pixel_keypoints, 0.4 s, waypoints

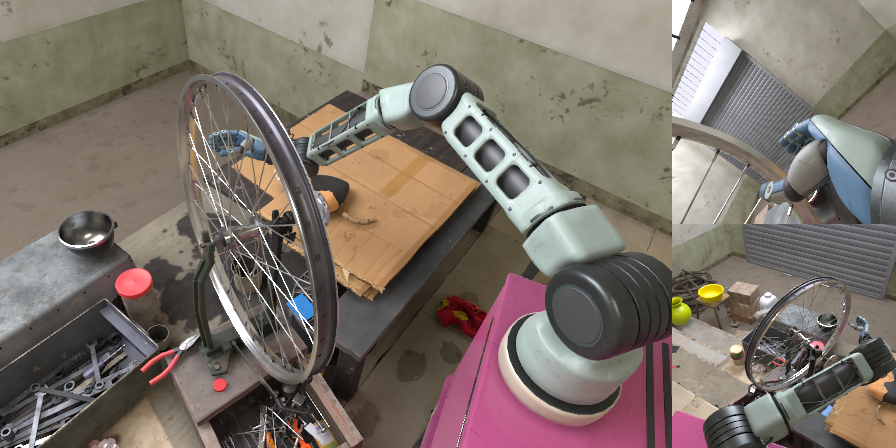R -289 -193 1164, -83 28 -49, -54 -63 56, 51, tips 13 8 105, 18 71 106, 3 70 105, -10 72 102, -23 73 92. Camera 1340, 9 -69 -71

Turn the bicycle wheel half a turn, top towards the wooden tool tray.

R408375493367399496358380489t500507500i500492500m500492500r500491500l500493500
